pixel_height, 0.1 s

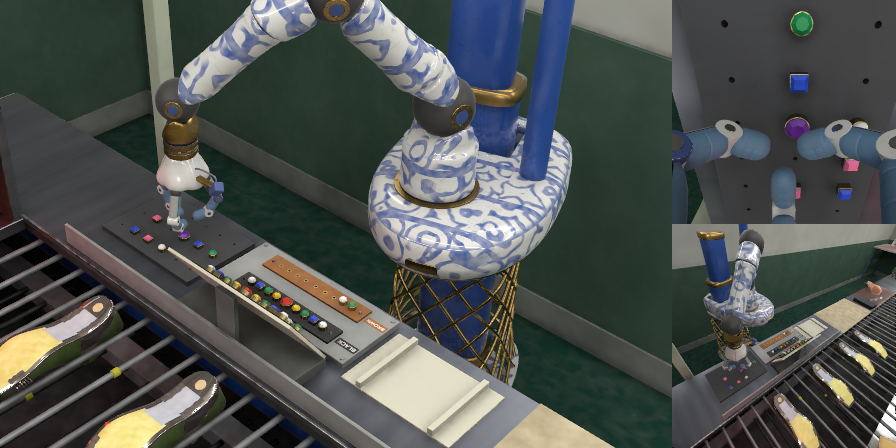R -252 1037 1481, -1 100 3, -95 0 -30, 23, tips 0 -20 132, 17 9 132, -17 10 132. Base. Camera 1068, 1 57 82, 100 -2 0

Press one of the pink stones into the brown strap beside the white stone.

R166211031501500501501t500500500i500500500m500500500 B500500500
